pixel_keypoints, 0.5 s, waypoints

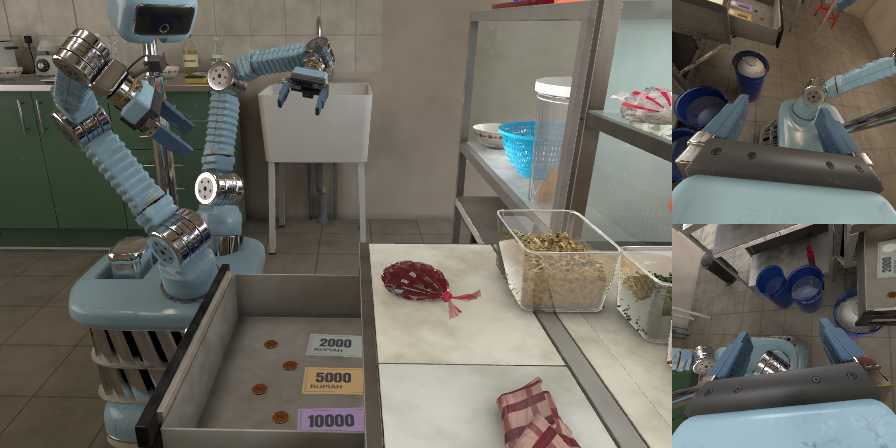R -299 -169 1031, 64 54 54, 19 57 -80, 94. L -99 -321 1412, -24 80 -55, -97 -22 11, 94. Camera 1186, 0 -93 -36

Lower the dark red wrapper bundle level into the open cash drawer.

R354317442380396443404404438 L475279500
